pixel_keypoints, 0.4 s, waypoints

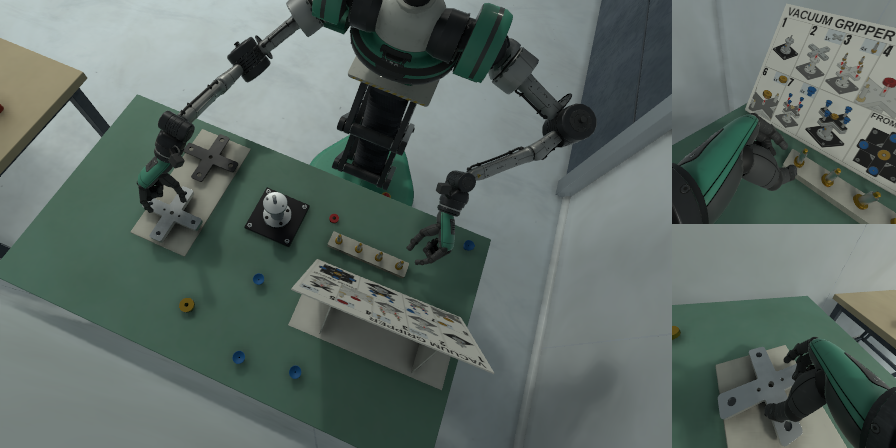R -455 -55 1000, 8 68 73, -92 32 -20, 48, tips 15 4 125, 15 90 126, 6 43 74, -10 40 66, -21 39 59. L 212 80 996, -72 52 46, -42 -85 31, 15, tips 15 -26 125, 15 -68 125, 6 -43 74, -10 -40 66, -22 -39 59. Base. Camera 1004, 8 -37 -92

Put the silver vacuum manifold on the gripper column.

R310415500342463499320473501t500501500i500500500m500500500r500500501l500500501 L609518504567541505575562503t500500500i499499500m500500500r500500500l500500500 B500500500
